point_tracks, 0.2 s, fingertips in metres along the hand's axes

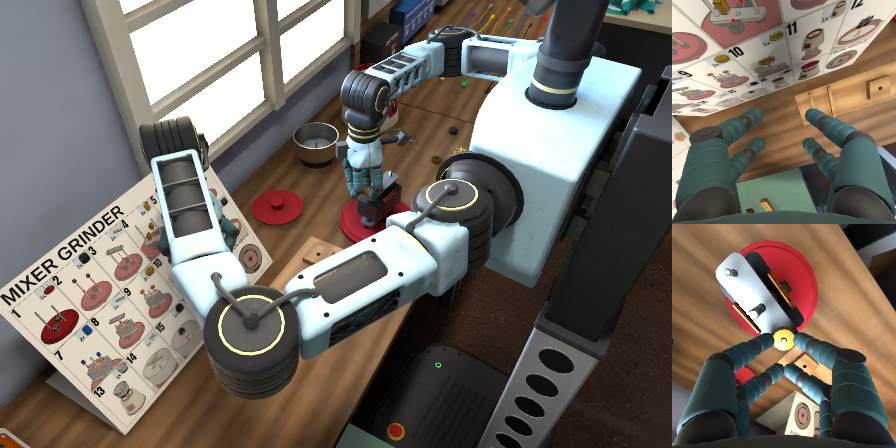R 53 -71 1038, 0 71 70, 25 68 -69, 18, tips 18 -17 130, 19 17 130, -19 7 127, -19 -7 127. L -215 53 820, 1 71 70, 76 -46 46, 43, tips 19 30 131, 19 -30 131, -19 -29 131, -19 30 131. Base. Camera 815, 0 -71 -70
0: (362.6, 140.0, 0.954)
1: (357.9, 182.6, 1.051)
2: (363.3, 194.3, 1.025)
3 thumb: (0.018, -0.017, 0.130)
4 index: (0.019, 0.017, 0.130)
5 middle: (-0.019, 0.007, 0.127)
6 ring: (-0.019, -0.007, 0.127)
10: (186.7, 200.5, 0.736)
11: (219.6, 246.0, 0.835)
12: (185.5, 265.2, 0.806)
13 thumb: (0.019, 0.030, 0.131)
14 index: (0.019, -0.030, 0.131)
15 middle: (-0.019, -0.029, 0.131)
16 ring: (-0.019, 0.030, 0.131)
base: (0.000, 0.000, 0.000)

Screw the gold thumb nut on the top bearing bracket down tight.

0: (362.3, 137.8, 0.960)
1: (361.1, 182.4, 1.052)
2: (359.5, 189.7, 1.036)
3 thumb: (0.018, -0.015, 0.129)
4 index: (0.019, 0.014, 0.129)
5 middle: (-0.019, 0.005, 0.127)
6 ring: (-0.019, -0.005, 0.127)
10: (186.9, 200.6, 0.736)
11: (219.7, 246.1, 0.835)
12: (185.6, 265.3, 0.806)
